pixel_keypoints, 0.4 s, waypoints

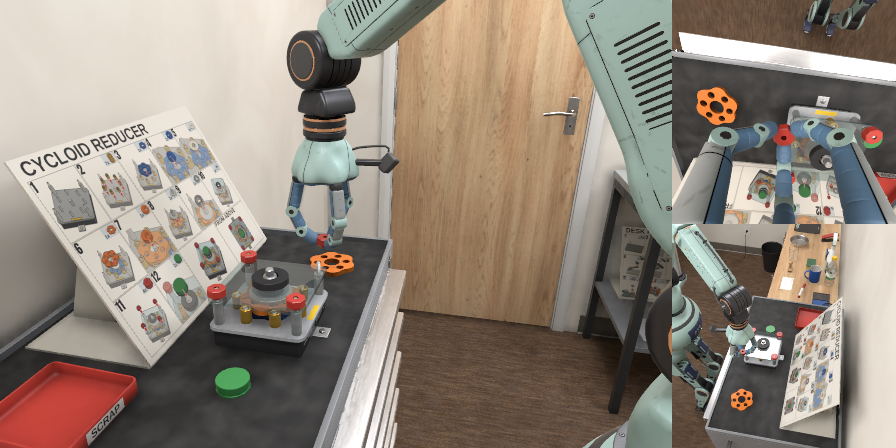R -15 18 765, 0 93 37, -59 30 -75, 18, tips 0 -16 145, 14 9 145, -15 9 145. Base. Camera 1380, 0 -93 -37

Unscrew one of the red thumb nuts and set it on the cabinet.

R498420547506530528491531562t500522488i471486479m529484479
